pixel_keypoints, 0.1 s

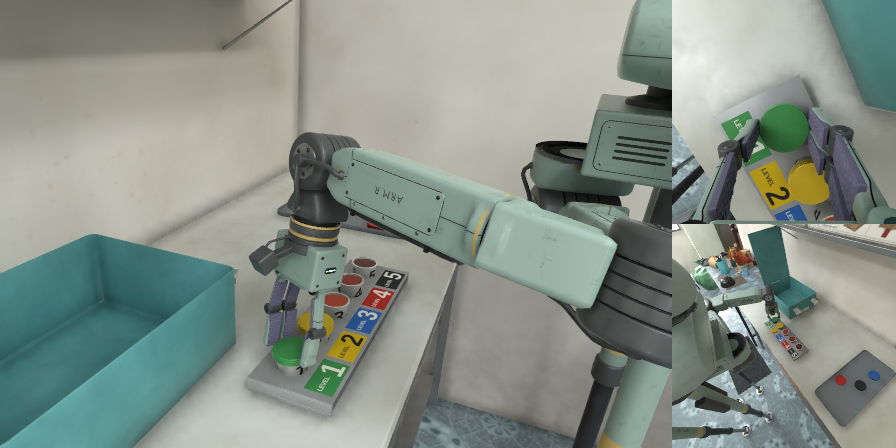R -56 158 657, -18 95 26, -66 -32 68, 53. Base. Camera 459, 5 -92 -38

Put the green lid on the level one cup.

R471550501476695497441654504 B500500500
